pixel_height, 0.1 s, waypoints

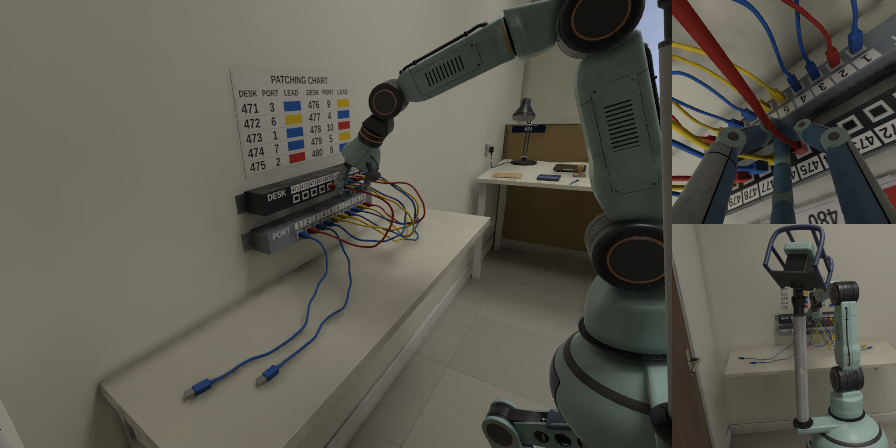R 9 209 843, -41 85 33, -87 -48 14, 0, tips 0 -10 148, 4 1 142, -9 3 147. Base. Camera 413, -2 33 94, 100 6 0

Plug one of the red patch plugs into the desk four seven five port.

R342189208500500500500t500502499i494497496m507505499 B500500500
